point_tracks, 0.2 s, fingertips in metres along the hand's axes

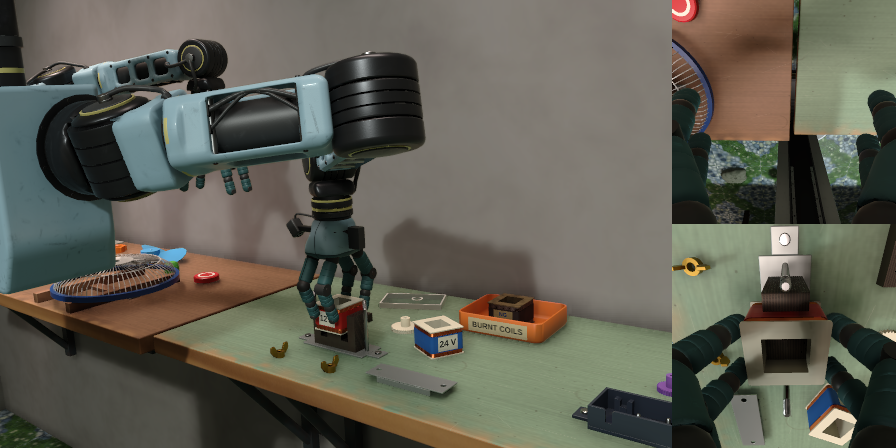R 4 121 1010, 6 98 18, 66 -17 73, 51, tips 19 -32 130, 19 35 131, -19 35 131, -19 -32 131. L -219 -71 1229, 6 98 18, 75 7 -65, 112, tips 19 66 131, 19 -66 131, -19 -66 131, -19 66 131. Base. Camera 367, -6 -98 -18
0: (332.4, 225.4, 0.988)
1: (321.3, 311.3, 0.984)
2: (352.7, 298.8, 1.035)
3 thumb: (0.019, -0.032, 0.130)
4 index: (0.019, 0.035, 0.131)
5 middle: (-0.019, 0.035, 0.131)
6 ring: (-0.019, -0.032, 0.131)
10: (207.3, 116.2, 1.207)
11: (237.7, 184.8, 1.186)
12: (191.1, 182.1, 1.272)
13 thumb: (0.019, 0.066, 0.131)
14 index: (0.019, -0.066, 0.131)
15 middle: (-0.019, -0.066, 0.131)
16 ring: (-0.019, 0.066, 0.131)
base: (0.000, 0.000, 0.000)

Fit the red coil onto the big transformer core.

0: (332.8, 229.2, 0.989)
1: (325.3, 313.7, 0.990)
2: (350.0, 303.7, 1.031)
3 thumb: (0.019, -0.016, 0.126)
4 index: (0.019, 0.008, 0.124)
5 middle: (-0.019, 0.009, 0.124)
6 ring: (-0.019, -0.007, 0.124)
